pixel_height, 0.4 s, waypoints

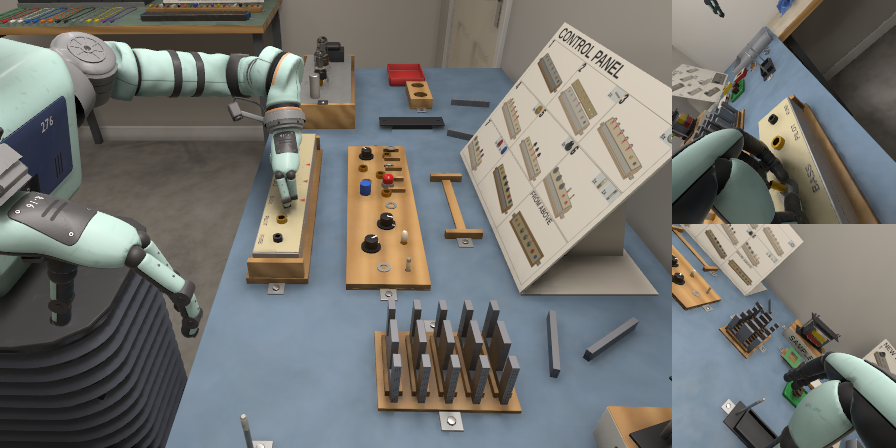R -163 261 245, -1 100 0, 100 1 -1, 81, tips 13 -10 103, 18 89 104, 3 90 105. L -87 419 640, 0 100 0, -20 0 98, 7, tips 15 -24 91, 15 -51 92, 5 -37 55. Base. Camera 457, -1 59 81, 100 1 0

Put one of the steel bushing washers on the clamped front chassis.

R125314196 L285201038500500500499i500500500m500500500 B500500500
